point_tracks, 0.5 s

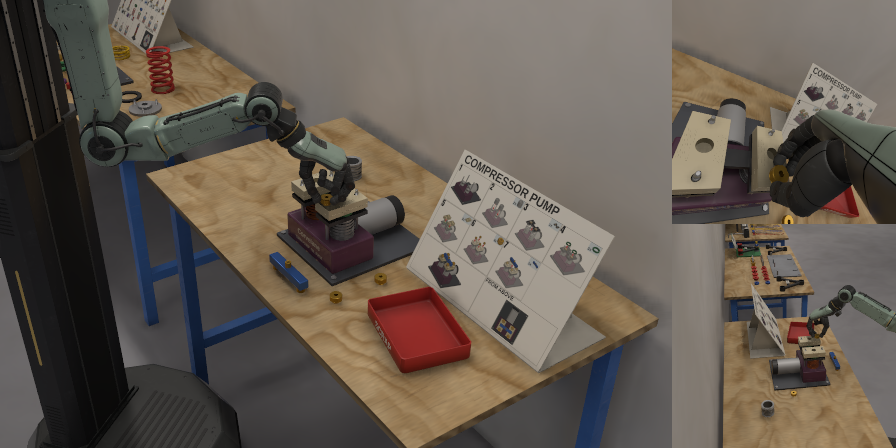R -23 -62 1797, 0 85 53, 100 -3 5, 18, tips 19 38 148, 31 76 150, 8 74 148, -13 51 67. Base. Camera 1103, -1 -84 -54
0: (324.1, 145.6, 1.733)
1: (316.0, 195.0, 1.796)
2: (333.4, 194.5, 1.798)
3: (0.019, 0.038, 0.148)
4: (0.031, 0.076, 0.150)
5: (0.008, 0.074, 0.148)
6: (-0.013, 0.051, 0.067)
base: (0.000, 0.000, 0.000)

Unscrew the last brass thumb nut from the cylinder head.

0: (324.0, 145.6, 1.733)
1: (320.8, 196.3, 1.792)
2: (329.0, 192.8, 1.804)
3: (0.021, 0.053, 0.143)
4: (0.030, 0.068, 0.147)
5: (0.008, 0.070, 0.147)
6: (-0.013, 0.051, 0.068)
